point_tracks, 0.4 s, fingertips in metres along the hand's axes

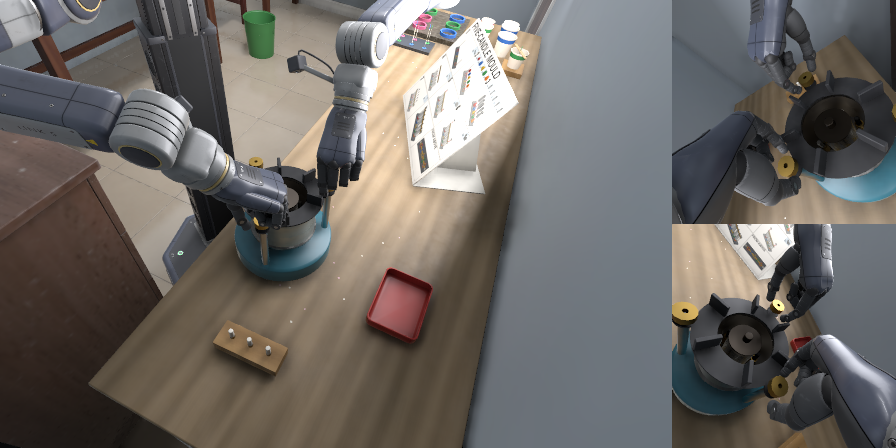R -123 -6 604, -10 63 77, 94 -19 27, 20, tips 15 22 125, 15 71 125, 7 44 74, -10 41 66, -21 39 60. L -15 -76 675, -10 63 77, 20 -75 63, 20, tips 15 -23 125, 16 -71 125, 7 -44 74, -10 -40 66, -21 -39 59. Base. Camera 649, 10 -63 -77
0: (255.8, 165.1, 0.511)
1: (248.5, 221.7, 0.598)
2: (272.8, 217.2, 0.609)
3 thumb: (0.015, 0.022, 0.125)
4 index: (0.015, 0.071, 0.125)
5 middle: (0.007, 0.044, 0.074)
6 ring: (-0.010, 0.041, 0.066)
7 little: (-0.021, 0.039, 0.060)
10: (333.2, 128.0, 0.583)
11: (329.3, 174.7, 0.688)
12: (324.8, 189.2, 0.663)
13 thumb: (0.015, -0.023, 0.125)
14 index: (0.016, -0.071, 0.125)
15 middle: (0.007, -0.044, 0.074)
16 ring: (-0.010, -0.040, 0.066)
17 little: (-0.021, -0.039, 0.059)
base: (0.000, 0.000, 0.000)

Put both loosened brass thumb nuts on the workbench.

0: (255.8, 166.4, 0.513)
1: (248.7, 222.7, 0.600)
2: (272.8, 218.2, 0.611)
3 thumb: (0.014, 0.022, 0.124)
10: (333.0, 129.2, 0.585)
11: (329.2, 175.5, 0.690)
12: (324.7, 190.1, 0.665)
13 thumb: (0.015, -0.022, 0.125)
14 index: (0.015, -0.072, 0.125)
17 little: (-0.022, -0.039, 0.059)
